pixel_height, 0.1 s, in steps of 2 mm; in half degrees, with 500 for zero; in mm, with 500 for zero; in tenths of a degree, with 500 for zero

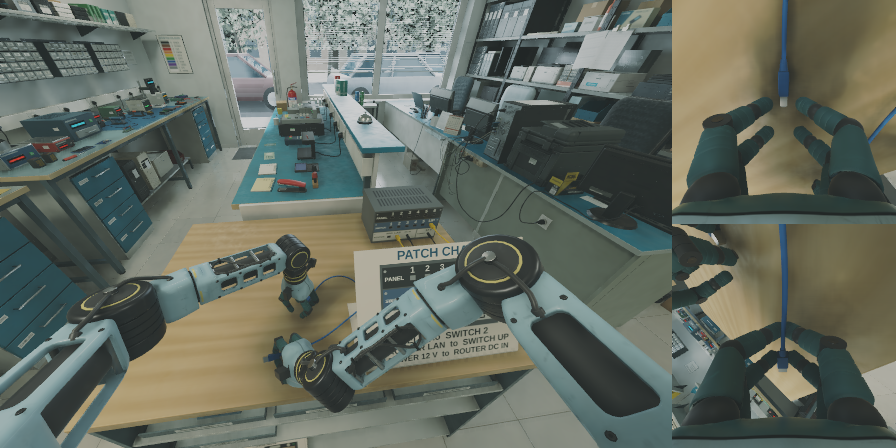R -124 588 257, -52 70 49, 22 66 -71, 0, tips 19 -5 129, 19 3 130, -19 10 130, -19 -13 131. L -105 602 396, 0 100 0, 88 0 -47, 23, tips 19 20 131, 19 -19 131, -19 -19 131, -19 19 131. Base. Camera 1469, 0 60 80, 100 0 0

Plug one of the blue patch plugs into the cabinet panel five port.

R284353441t500529478i500458458m500458462r500545461 L300308428500500499501i500500500m500500500r500500500 B500500500
